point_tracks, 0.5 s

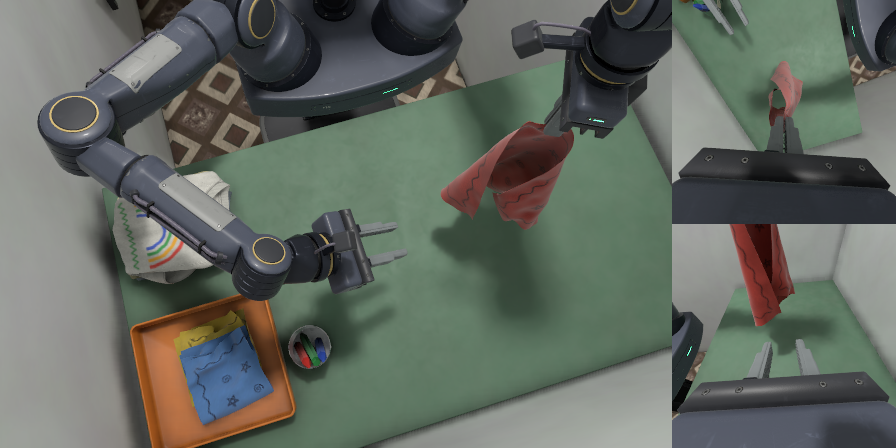R 89 26 765, 83 -14 54, 31 92 -24, 33. L 268 -123 601, 1 30 95, 21 -93 29, 2. Base. Camera 984, 0 -25 -97
0: (327.1, 253.2, 0.700)
1: (386.4, 224.2, 0.771)
2: (397.8, 256.1, 0.759)
10: (605.5, 62.5, 0.486)
11: (555.7, 114.5, 0.604)
12: (554.3, 130.3, 0.598)
base: (0.000, 0.000, 0.000)

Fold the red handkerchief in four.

0: (331.2, 257.7, 0.701)
1: (387.1, 224.9, 0.774)
2: (400.7, 255.9, 0.762)
10: (608.2, 62.0, 0.487)
11: (559.8, 112.6, 0.605)
12: (552.3, 127.2, 0.600)
